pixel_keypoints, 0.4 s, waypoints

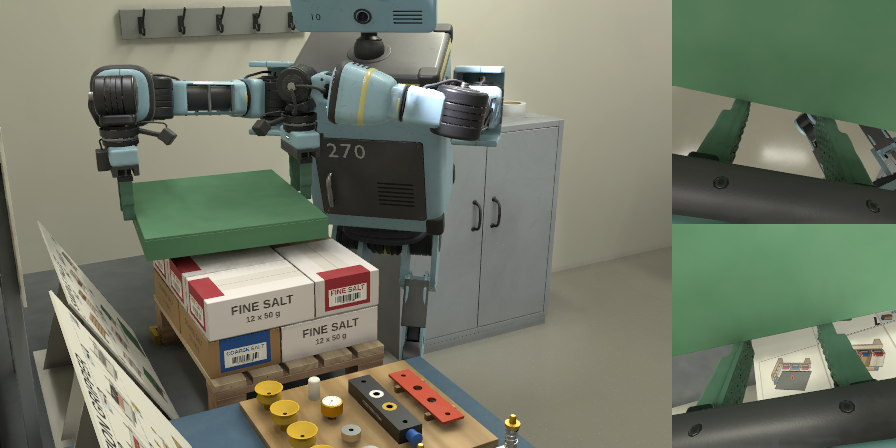R -384 -28 1387, 1 95 30, 34 28 -90, 55. L -70 -70 1501, 1 95 31, -34 -28 90, 56. Base. Camera 1453, -1 -95 -31

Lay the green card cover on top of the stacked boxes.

R290379500296468499300482502 L462357500456440497466452501 B511507508
